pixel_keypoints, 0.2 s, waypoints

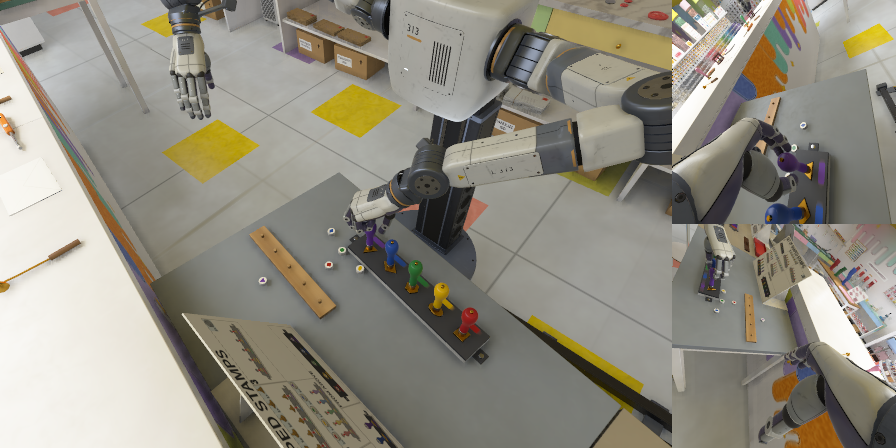R -300 -295 943, 5 63 77, 7 77 -64, 96, tips 15 -12 123, 21 106 124, 4 106 125, -13 107 122, -28 104 102. L 75 6 868, 5 64 77, 96 17 -21, 33, tips 15 -23 124, 24 -70 126, 7 -71 125, -10 -40 66, -21 -39 59. Base. Camera 1638, -5 -63 -77

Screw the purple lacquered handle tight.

R355237500r500500500 L534444500545502505523502496t500500500i500500500m500500500r500499499l500500500 B500500500
